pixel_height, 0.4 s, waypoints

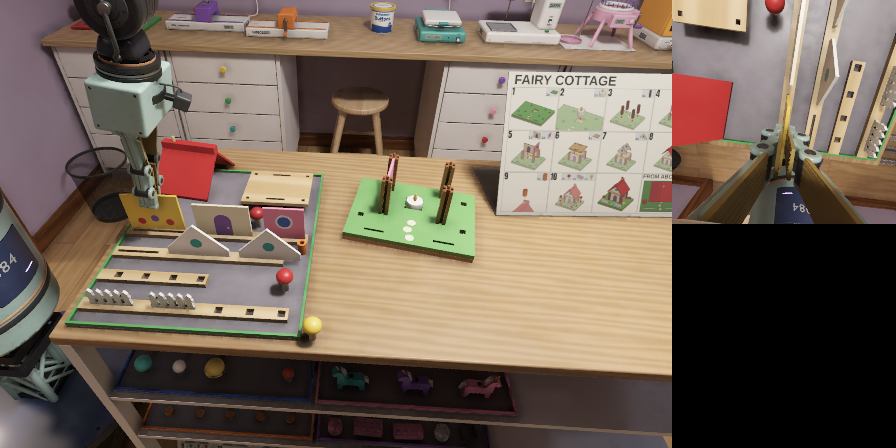R -342 472 615, -16 99 1, -6 0 -100, 4. Camera 578, 1 66 75, 100 -2 0

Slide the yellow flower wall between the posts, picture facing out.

R159167157500480501496
